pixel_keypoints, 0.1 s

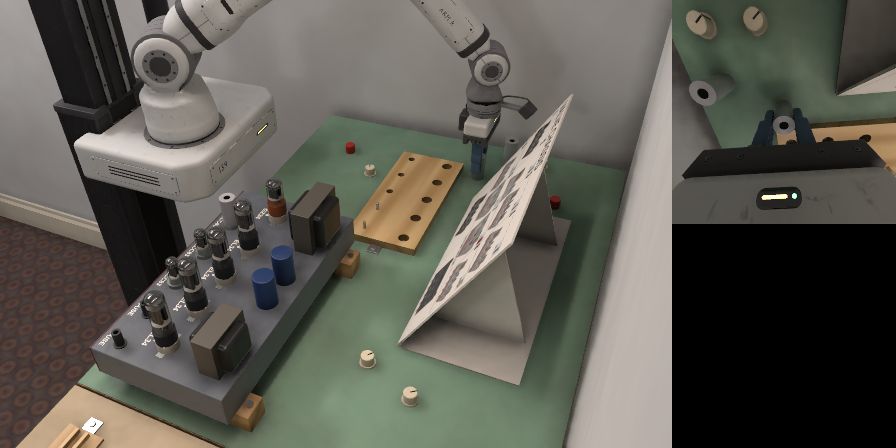R 298 -129 1349, 5 78 63, -43 58 -69, 27. Base. Camera 795, -6 -78 -62

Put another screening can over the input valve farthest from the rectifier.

R646329498641402492639409505 B500500500
